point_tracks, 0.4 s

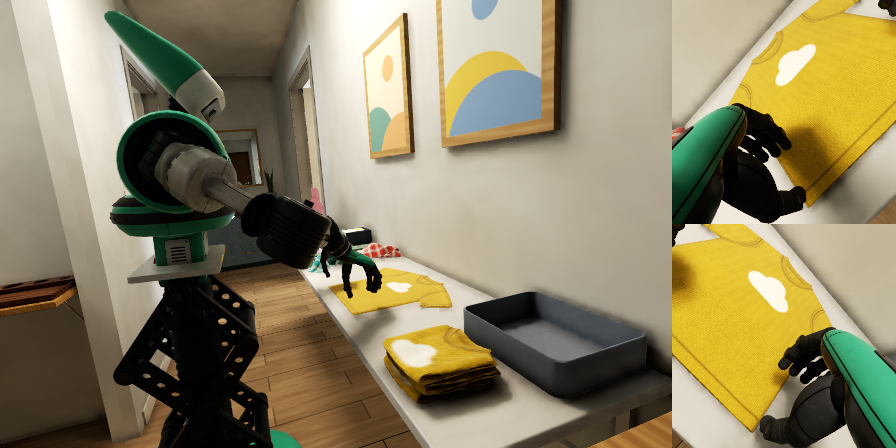R 69 190 939, 10 98 15, 85 -16 50, 54, tips 15 13 124, 21 82 125, 4 82 125, -12 80 122, -27 81 109. L 1 173 1152, 10 98 16, -99 10 -2, 42, tips 15 -18 124, 21 -75 125, 4 -75 125, -12 -76 122, -28 -78 110. Base. Camera 408, -9 -98 -16
0: (355.3, 248.6, 0.921)
1: (348.4, 292.6, 0.920)
2: (369.2, 285.9, 0.957)
3: (0.015, 0.013, 0.124)
4: (0.021, 0.082, 0.125)
5: (0.004, 0.082, 0.125)
6: (-0.012, 0.080, 0.122)
7: (-0.027, 0.081, 0.109)
10: (331.9, 238.8, 1.133)
11: (326.5, 272.9, 1.151)
12: (344.0, 271.1, 1.153)
13: (0.015, -0.018, 0.124)
14: (0.021, -0.075, 0.125)
15: (0.004, -0.075, 0.125)
16: (-0.012, -0.076, 0.122)
17: (-0.028, -0.078, 0.110)
base: (0.000, 0.000, 0.000)

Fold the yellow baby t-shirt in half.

0: (355.1, 261.2, 0.926)
1: (350.7, 304.2, 0.930)
2: (366.8, 298.5, 0.959)
3: (0.016, 0.026, 0.123)
4: (0.021, 0.074, 0.125)
5: (0.004, 0.077, 0.125)
6: (-0.012, 0.076, 0.122)
7: (-0.027, 0.078, 0.109)
10: (331.9, 246.1, 1.137)
11: (326.5, 280.0, 1.155)
12: (344.0, 278.2, 1.156)
16: (-0.012, -0.075, 0.122)
